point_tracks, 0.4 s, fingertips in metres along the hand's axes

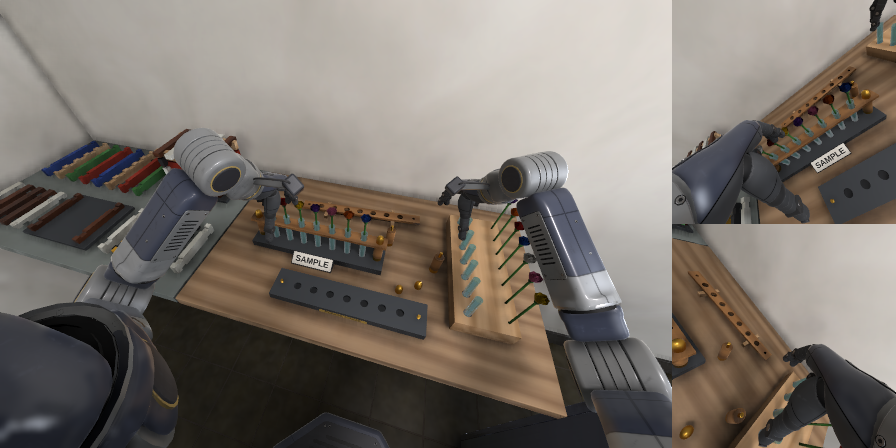R 286 -17 642, 0 69 73, -8 -73 68, 96, tips 15 -12 123, 24 105 124, 6 106 125, -10 40 66, -21 39 60. L -119 -16 568, 0 69 73, -27 70 -66, 96, tips 15 12 123, 24 -105 124, 6 -106 125, -10 -40 66, -21 -39 60. Base. Camera 631, 0 -68 -73
0: (469.9, 176.1, 0.555)
1: (461.3, 233.9, 0.603)
2: (443.3, 200.3, 0.682)
3 thumb: (0.015, -0.012, 0.123)
4 index: (0.024, 0.105, 0.124)
5 middle: (0.006, 0.106, 0.125)
6 ring: (-0.010, 0.040, 0.066)
7 little: (-0.021, 0.039, 0.060)
10: (270.0, 169.8, 0.481)
11: (268.3, 235.4, 0.530)
12: (290.3, 198.8, 0.607)
13 thumb: (0.015, 0.012, 0.123)
14 index: (0.024, -0.105, 0.124)
15 middle: (0.006, -0.106, 0.125)
16 ring: (-0.010, -0.040, 0.066)
17 little: (-0.021, -0.039, 0.060)
base: (0.000, 0.000, 0.000)

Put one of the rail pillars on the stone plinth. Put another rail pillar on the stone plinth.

0: (465.7, 191.1, 0.564)
1: (456.1, 243.7, 0.618)
2: (441.5, 214.8, 0.684)
3 thumb: (0.015, 0.001, 0.124)
4 index: (0.024, 0.090, 0.125)
5 middle: (0.006, 0.093, 0.125)
10: (287.9, 166.0, 0.487)
11: (286.6, 228.0, 0.542)
12: (302.8, 198.1, 0.607)
13 thumb: (0.015, -0.001, 0.124)
14 index: (0.024, -0.090, 0.125)
15 middle: (0.006, -0.093, 0.125)
16 ring: (-0.010, -0.040, 0.067)
